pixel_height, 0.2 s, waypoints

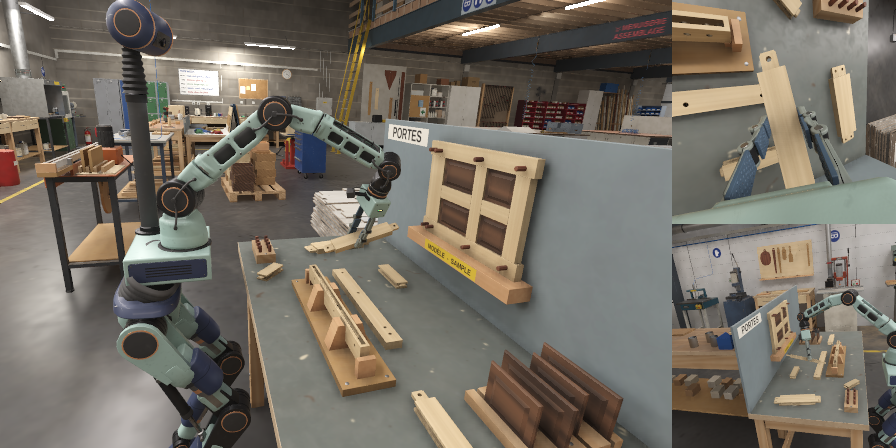R 85 412 1200, -27 90 35, -41 -43 80, 44. Base. Camera 564, 1 30 95, 100 -4 0

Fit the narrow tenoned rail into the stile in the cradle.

R357234173519500488490 B500500500
